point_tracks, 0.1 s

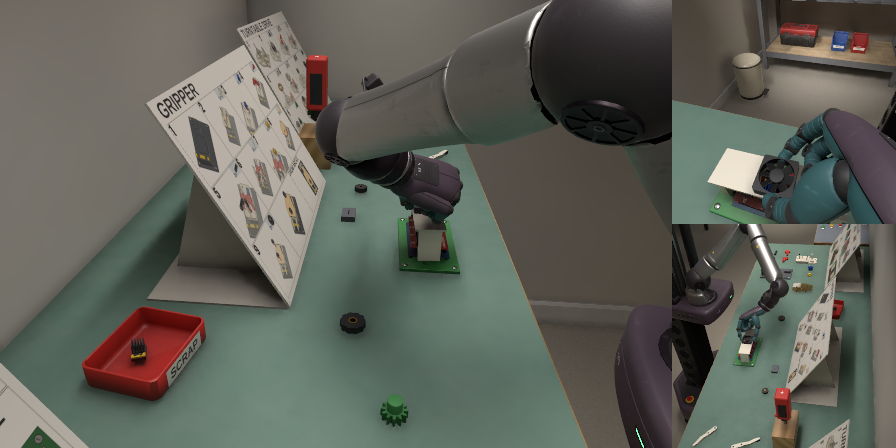R 139 -31 784, 5 42 91, 100 3 -7, 21, tips 15 22 124, 16 71 125, 7 45 63, -10 43 56, -22 41 51. Base. Camera 1259, 1 -89 -46
0: (435.7, 161.3, 0.675)
1: (412.5, 202.5, 0.785)
2: (439.6, 203.3, 0.782)
3: (0.015, 0.022, 0.124)
4: (0.016, 0.071, 0.125)
5: (0.007, 0.045, 0.063)
6: (-0.010, 0.043, 0.056)
7: (-0.022, 0.041, 0.051)
base: (0.000, 0.000, 0.000)

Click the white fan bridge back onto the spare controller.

0: (435.0, 162.6, 0.676)
1: (416.9, 203.4, 0.786)
2: (434.0, 204.0, 0.784)
3: (0.015, 0.038, 0.120)
4: (0.017, 0.056, 0.122)
6: (-0.011, 0.042, 0.056)
7: (-0.021, 0.041, 0.052)
